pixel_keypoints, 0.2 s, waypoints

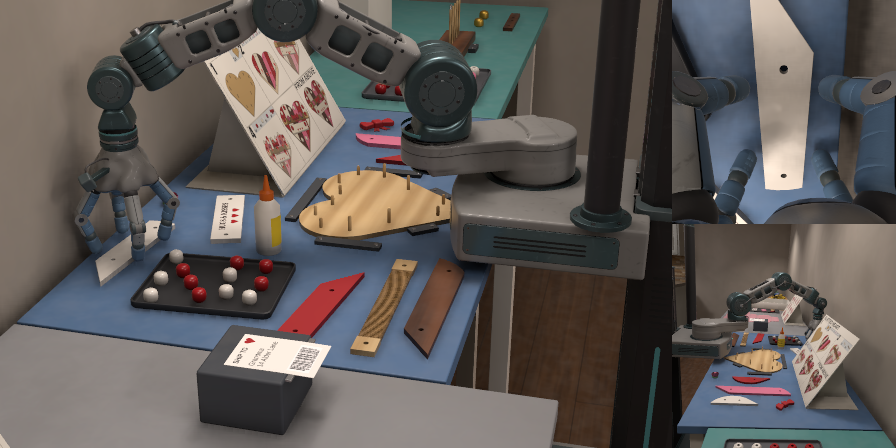R -336 22 1797, 2 91 42, -39 -38 84, 90, tips 0 -54 158, 55 0 158, 0 55 158, -55 0 158. Base. Camera 783, -1 -91 -41

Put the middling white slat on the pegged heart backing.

R287420501t500500500i500500500m500501500r499500500
